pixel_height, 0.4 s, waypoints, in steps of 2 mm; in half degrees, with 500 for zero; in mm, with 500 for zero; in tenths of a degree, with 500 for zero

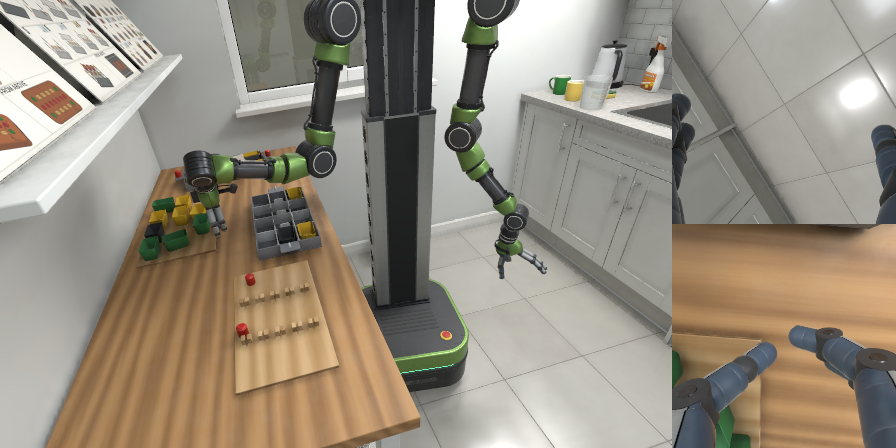R -419 573 967, 0 100 4, 40 4 -92, 22, tips 0 -14 146, 12 12 146, -12 37 147. L 596 943 1071, 44 87 -25, -75 50 43, 126, tips 0 75 145, 12 -74 147, -12 -74 147. Base. Camera 1539, -5 53 85, 100 10 0

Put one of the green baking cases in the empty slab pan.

R184216485495559505501t500500500i500500500m500500500 B500500500
